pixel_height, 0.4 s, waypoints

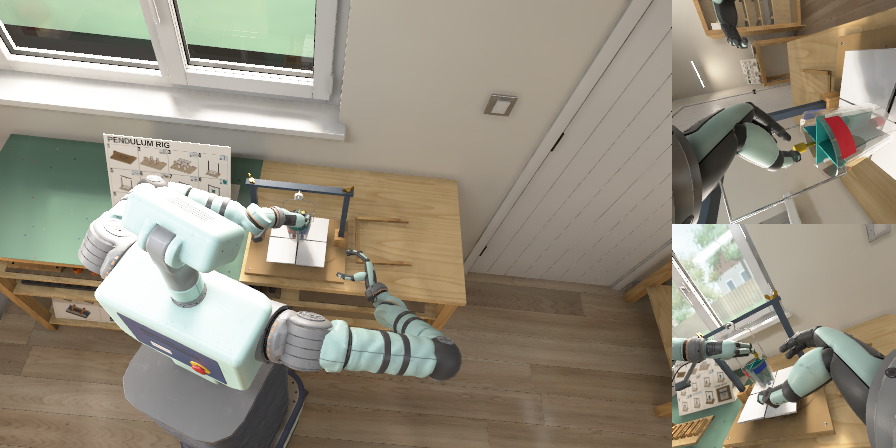R 116 1244 654, -89 26 39, 38 -10 92, 60, tips 13 3 105, 20 76 105, 5 75 105. L -20 1265 833, 20 64 74, -97 3 24, 9, tips 12 -24 105, 13 -54 105, 5 -36 62. Base. Camera 1486, 6 84 54, 100 -7 0

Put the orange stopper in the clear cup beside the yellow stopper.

R344263242500500500499m500500500 L296217245500493502504t500503500i499497500m500500500 B500500500
